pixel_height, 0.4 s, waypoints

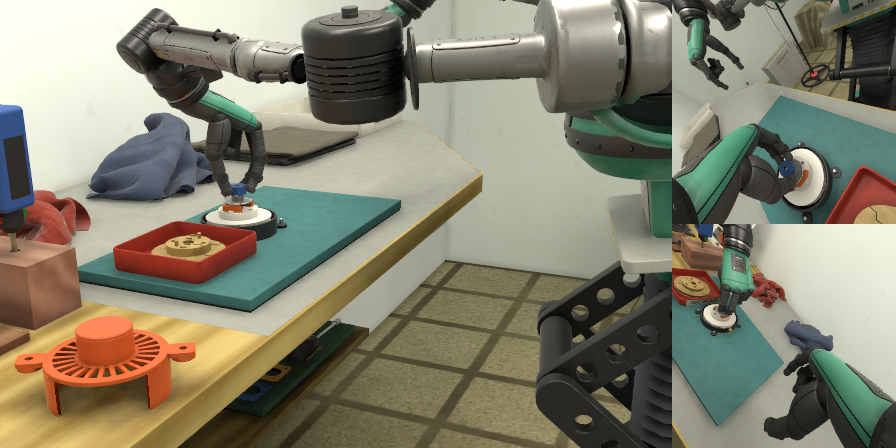R 47 160 1252, 0 100 -1, -100 0 9, 44, tips 15 6 125, 15 87 125, 7 43 74, -10 40 66, -22 39 60. L -138 254 1052, 0 100 1, -75 1 -66, 18, tips 15 -31 124, 24 -63 125, 6 -64 125, -10 -43 56, -22 -41 51. Base. Camera 339, 0 28 96, 100 2 0

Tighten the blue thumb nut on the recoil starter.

R367092179500500500501t500500500i500500500m500500500r500500500l500500500 L235183085498500501499t500501500i500499500m500499500r500500500l500501500 B500500500
